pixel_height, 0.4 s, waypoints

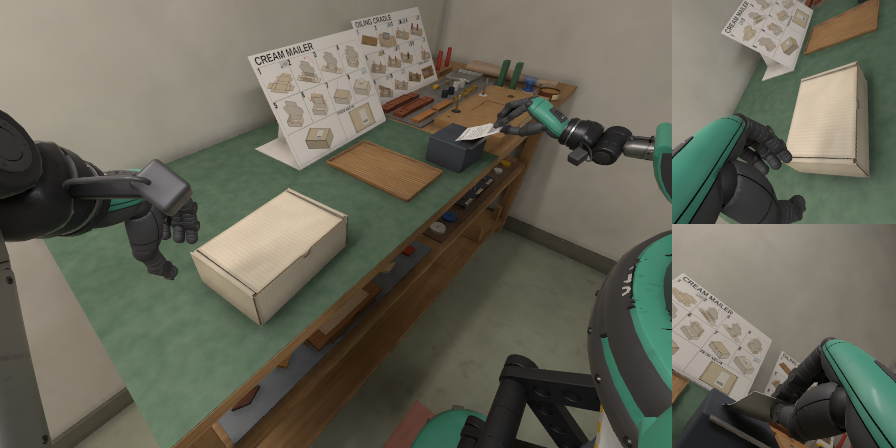R 396 344 764, -59 55 60, -38 -84 39, 0, tips 14 39 124, 20 48 125, 4 53 125, -12 49 121, -28 49 110. L -185 270 268, -1 100 9, -6 9 -99, 36, tips 15 -21 124, 21 -72 125, 4 -73 125, -12 -74 122, -28 -75 109. Base. Camera 477, -1 65 76, 100 1 0

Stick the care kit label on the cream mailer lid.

R503102186500500500500t503514495i500495498m500497498r500500500l500500500 L177249208500500500501t500501501i500500500m500501500r500500500l500500500 B500500500
